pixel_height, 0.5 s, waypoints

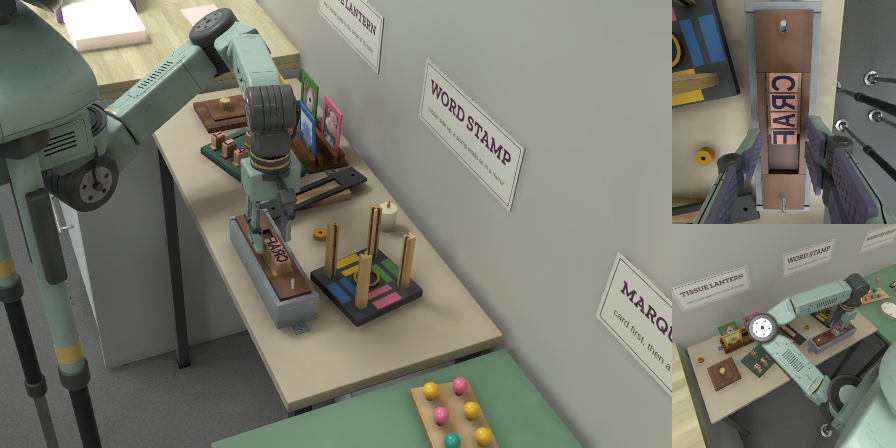R -64 891 1072, 1 100 0, -91 1 -41, 40. Base. Camera 990, 3 63 78, 100 -5 0

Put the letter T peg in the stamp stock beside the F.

R258194125500448500500 B500500500
